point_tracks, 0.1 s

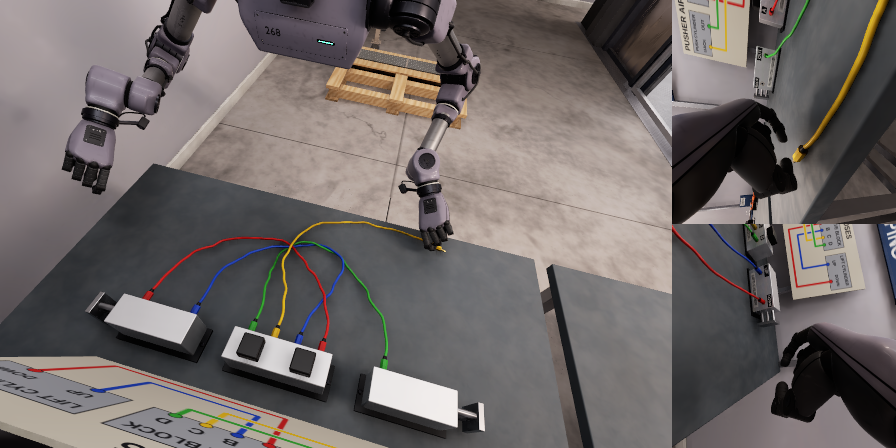R -553 -86 680, -57 73 37, 44 66 -61, 11, tips 15 28 109, 23 65 110, 5 44 74, -11 40 66, -27 37 59. L 287 54 837, 50 76 42, 36 -62 69, 12, tips 16 -27 108, 23 -65 110, 5 -44 74, -11 -40 66, -27 -38 60. Base. Camera 700, 9 -60 -79
0: (105.1, 140.5, 0.635)
1: (90.4, 180.9, 0.689)
2: (89.6, 188.9, 0.670)
3: (0.015, 0.028, 0.109)
4: (0.023, 0.065, 0.110)
5: (0.005, 0.044, 0.074)
6: (-0.011, 0.040, 0.066)
7: (-0.027, 0.037, 0.059)
10: (421.5, 208.8, 0.787)
11: (438.8, 238.5, 0.848)
12: (437.4, 246.2, 0.826)
13: (0.016, -0.027, 0.108)
14: (0.023, -0.065, 0.110)
15: (0.005, -0.044, 0.074)
16: (-0.011, -0.040, 0.066)
17: (-0.027, -0.038, 0.060)
base: (0.000, 0.000, 0.000)

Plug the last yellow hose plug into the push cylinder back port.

0: (105.2, 140.6, 0.635)
1: (90.6, 180.9, 0.689)
2: (89.7, 189.1, 0.670)
4: (0.023, 0.066, 0.109)
5: (0.005, 0.043, 0.074)
6: (-0.012, 0.041, 0.065)
7: (-0.027, 0.037, 0.060)
10: (419.5, 213.1, 0.801)
11: (436.6, 242.0, 0.863)
12: (435.1, 249.7, 0.840)
13: (0.015, -0.028, 0.109)
15: (0.005, -0.044, 0.073)
17: (-0.027, -0.037, 0.060)
